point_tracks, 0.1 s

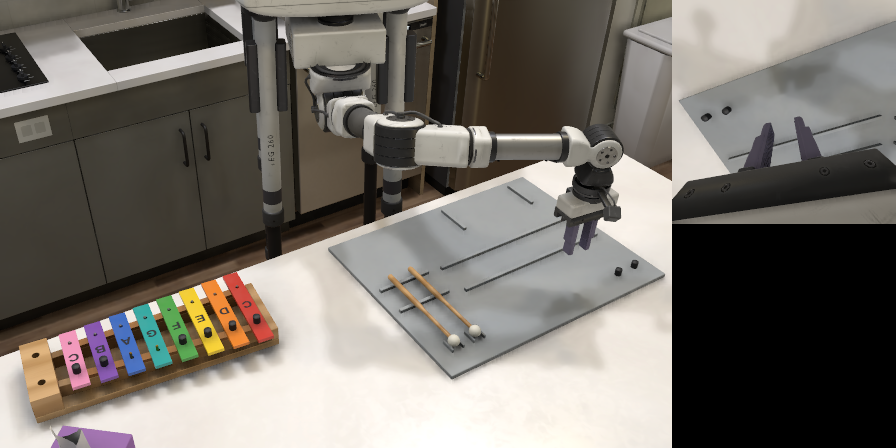R 475 42 1522, -1 81 58, -90 24 -35, 30. Base. Camera 1041, 0 -81 -59
0: (588.0, 193.2, 1.452)
1: (585.8, 240.9, 1.530)
2: (565.8, 247.3, 1.513)
base: (0.000, 0.000, 0.000)

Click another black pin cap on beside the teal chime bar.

0: (615.2, 188.7, 1.465)
1: (611.9, 236.2, 1.544)
2: (592.4, 242.5, 1.526)
